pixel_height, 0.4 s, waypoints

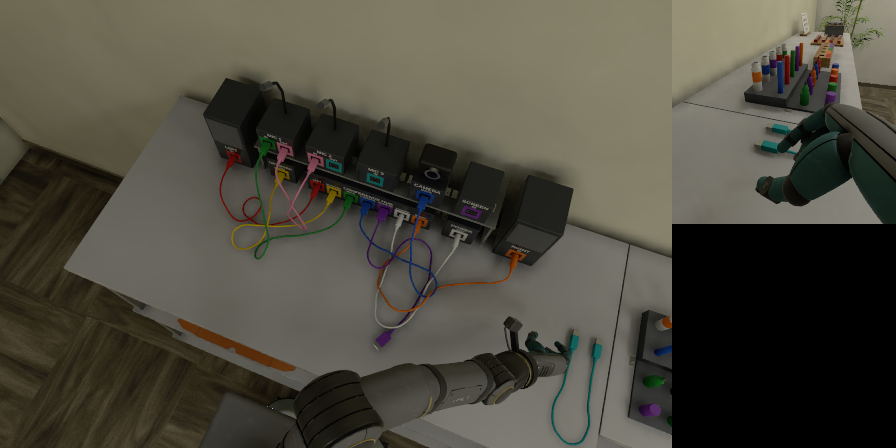R 388 927 185, 29 71 64, 91 0 -42, 19, tips 13 17 104, 13 62 105, 5 37 62. Base. Camera 1000, -1 91 42, 100 1 0

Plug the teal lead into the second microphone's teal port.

R566360051500501500501t500500500i500500500m500500499 B500500500
